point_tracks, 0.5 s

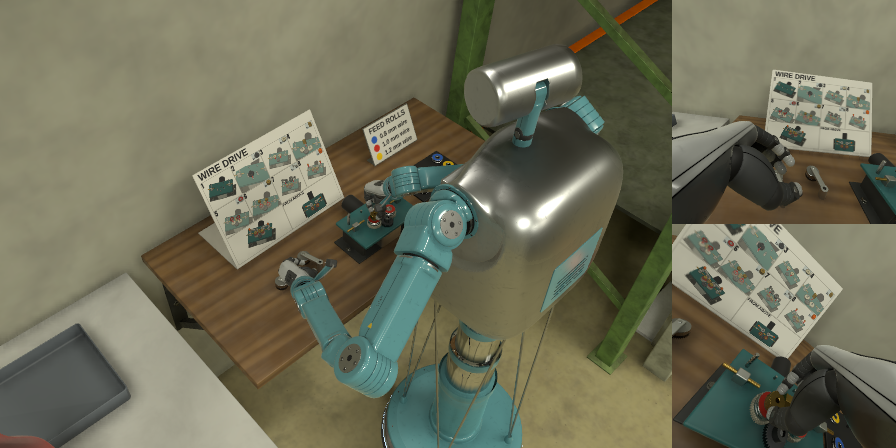R 110 -33 1865, 0 69 73, -53 -62 58, 10, tips 14 29 124, 16 63 125, 7 44 63. L -75 114 1674, 34 -3 94, 89 34 -32, 22, tips 15 -29 125, 24 -66 126, 6 -65 126. Base. Camera 1461, 0 -68 -73
0: (375.7, 180.2, 1.778)
1: (376.6, 214.4, 1.857)
2: (370.8, 208.1, 1.874)
3: (0.014, 0.029, 0.124)
4: (0.016, 0.063, 0.125)
5: (0.007, 0.044, 0.063)
10: (286.0, 272.5, 1.561)
11: (312.7, 270.8, 1.667)
12: (298.4, 264.9, 1.681)
13: (0.015, -0.029, 0.125)
14: (0.024, -0.066, 0.126)
15: (0.006, -0.065, 0.126)
base: (0.000, 0.000, 0.000)

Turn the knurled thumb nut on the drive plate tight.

0: (375.6, 180.6, 1.777)
1: (374.6, 213.8, 1.859)
2: (372.9, 208.8, 1.872)
3: (0.018, 0.044, 0.120)
4: (0.017, 0.050, 0.121)
5: (0.007, 0.045, 0.063)
10: (285.7, 272.6, 1.562)
11: (312.6, 270.9, 1.668)
12: (298.1, 264.9, 1.681)
13: (0.015, -0.029, 0.124)
